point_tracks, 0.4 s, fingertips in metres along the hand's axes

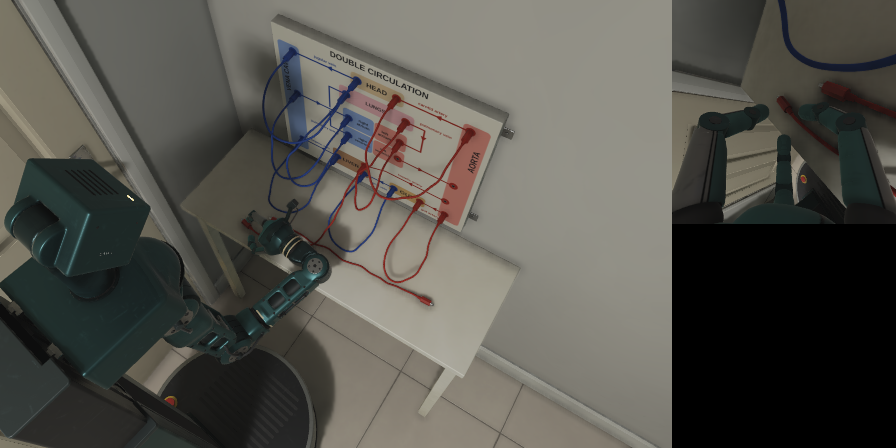R -214 11 1404, -59 -19 78, 43 74 51, 42, tips 0 -29 153, 25 15 152, -25 15 153. Base. Camera 1262, -2 -50 -87
0: (278.3, 236.7, 1.311)
1: (249.7, 218.7, 1.389)
2: (261.4, 235.6, 1.420)
3 thumb: (0.000, -0.029, 0.153)
4 index: (0.025, 0.015, 0.152)
5 middle: (-0.025, 0.015, 0.153)
base: (0.000, 0.000, 0.000)

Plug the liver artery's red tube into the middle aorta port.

0: (274.2, 234.5, 1.322)
1: (247.5, 218.9, 1.404)
2: (256.7, 232.1, 1.428)
3 thumb: (0.000, -0.025, 0.152)
4 index: (0.020, 0.012, 0.151)
5 middle: (-0.020, 0.011, 0.152)
